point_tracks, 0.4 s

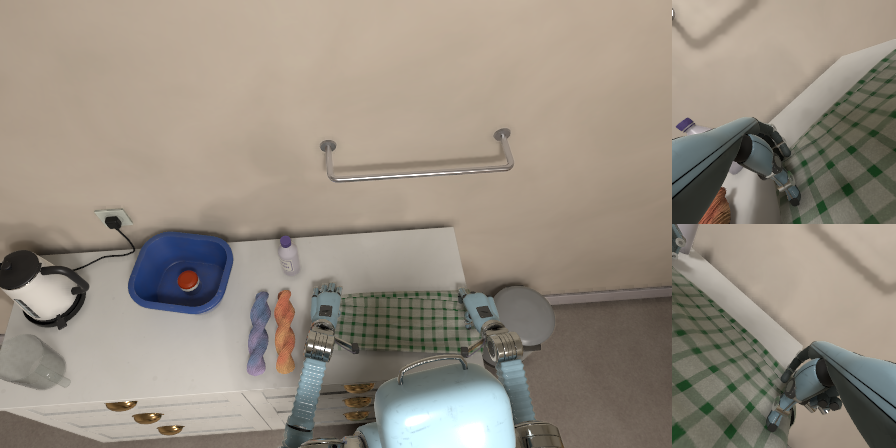R 381 260 1462, 2 49 87, -16 -86 49, 33, tips 16 48 128, 16 126 128, 7 69 76, -9 63 65, -21 61 57. L -6 256 1473, 3 49 87, -9 87 -48, 57, tips 16 -50 128, 25 -123 127, 7 -124 127, -11 -119 123, -28 -122 106. Camera 2232, -2 -52 -86
0: (472.8, 296.1, 1.357)
1: (466.4, 319.4, 1.449)
2: (461.3, 302.4, 1.475)
3: (0.016, 0.048, 0.128)
4: (0.016, 0.126, 0.128)
5: (0.007, 0.069, 0.076)
6: (-0.009, 0.063, 0.065)
7: (-0.021, 0.061, 0.057)
10: (331.6, 294.6, 1.368)
11: (331.9, 321.6, 1.454)
12: (334.2, 296.9, 1.491)
13: (0.016, -0.050, 0.128)
14: (0.025, -0.123, 0.127)
15: (0.007, -0.124, 0.127)
16: (-0.011, -0.119, 0.123)
17: (-0.028, -0.122, 0.106)

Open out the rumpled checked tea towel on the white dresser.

0: (472.8, 295.3, 1.357)
1: (466.2, 318.2, 1.449)
2: (461.3, 301.8, 1.474)
3: (0.016, 0.049, 0.128)
5: (0.007, 0.068, 0.079)
6: (-0.010, 0.063, 0.068)
7: (-0.020, 0.061, 0.060)
10: (331.5, 294.0, 1.367)
11: (331.8, 320.7, 1.454)
12: (334.1, 296.6, 1.490)
14: (0.025, -0.122, 0.127)
15: (0.007, -0.123, 0.127)
16: (-0.011, -0.118, 0.123)
17: (-0.028, -0.120, 0.106)
